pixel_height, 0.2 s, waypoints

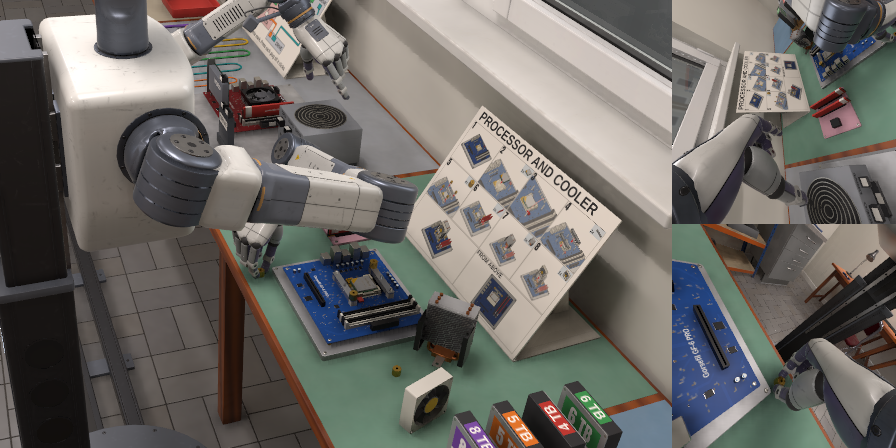R -57 993 1297, -1 100 0, -60 0 -80, 1, tips 15 35 124, 16 60 125, 6 44 72, -10 41 63, -21 39 57. L 47 766 1637, 25 94 23, -69 0 73, 65, tips 15 7 124, 15 -101 125, 6 -44 74, -10 -40 66, -21 -39 60. Camera 1008, 5 56 83, 100 -8 0

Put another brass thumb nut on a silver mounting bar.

R260268015500500500499t501507498i501494498m500500498r500500498l501501497 L326083242500500500499t500500500m500500499r500500500l500500500
